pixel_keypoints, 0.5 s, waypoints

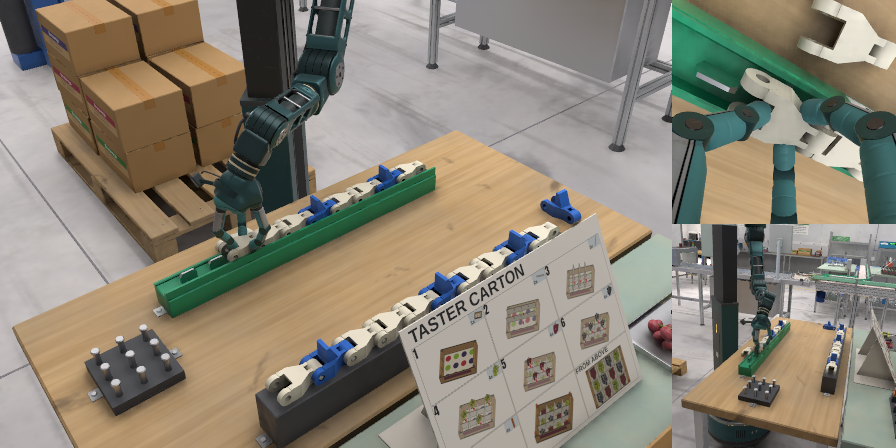R -188 31 1384, 0 81 59, 80 -35 49, 27, tips 0 -20 153, 20 11 153, -20 11 152. Base. Camera 921, -4 -80 -59

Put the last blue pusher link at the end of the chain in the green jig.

R402450503395532502418518504t500499500i501501500m498501500 B500500500
